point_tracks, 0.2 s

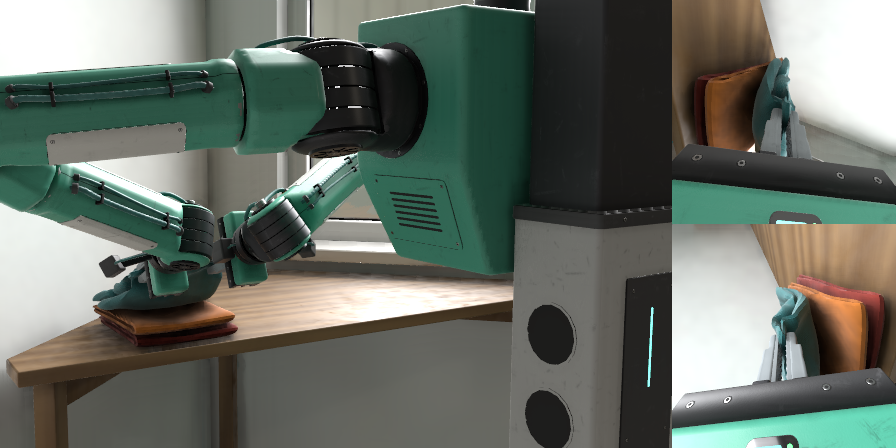R -199 66 1361, -56 28 78, 20 96 -20, 6. L -296 75 1290, -46 28 84, -21 -96 20, 7. Base. Camera 347, 1 -99 -12
0: (248.8, 244.3, 1.267)
1: (212.3, 255.4, 1.364)
2: (215.0, 271.0, 1.358)
10: (167.0, 252.0, 1.189)
11: (143.3, 262.8, 1.293)
12: (146.1, 279.5, 1.287)
base: (0.000, 0.000, 0.000)

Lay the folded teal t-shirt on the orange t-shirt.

0: (249.2, 248.2, 1.267)
1: (212.8, 259.8, 1.363)
2: (215.3, 274.0, 1.358)
10: (167.2, 256.5, 1.188)
11: (143.5, 267.4, 1.292)
12: (146.1, 283.0, 1.287)
